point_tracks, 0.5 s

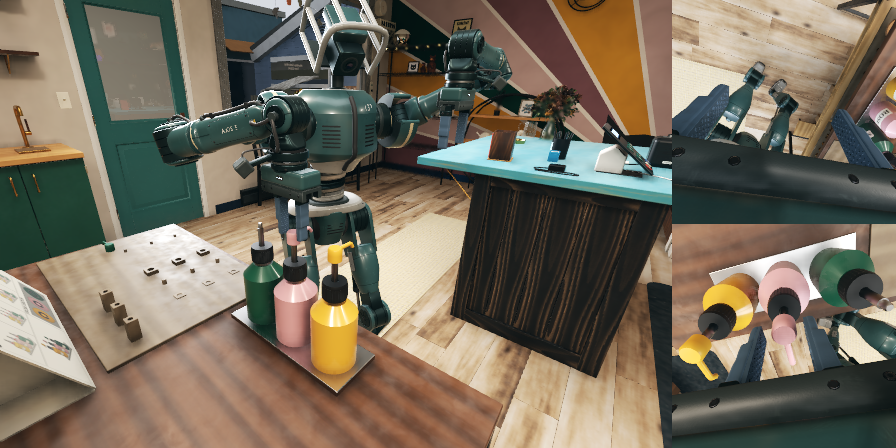R -82 12 620, -1 92 39, -75 -26 61, 41. L 287 -206 809, -1 92 38, -61 30 -74, 110. Base. Camera 1307, 2 -92 -38
0: (288.6, 167.0, 0.573)
1: (302.8, 233.9, 0.602)
2: (281.2, 225.2, 0.639)
10: (458.4, 87.4, 0.763)
11: (441.0, 142.8, 0.761)
12: (459.2, 137.1, 0.857)
base: (0.000, 0.000, 0.000)

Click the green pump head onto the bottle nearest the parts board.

0: (243.9, 148.8, 0.571)
1: (257.9, 217.5, 0.595)
2: (243.5, 208.6, 0.639)
10: (458.4, 87.4, 0.763)
11: (441.1, 142.8, 0.762)
12: (459.2, 137.1, 0.857)
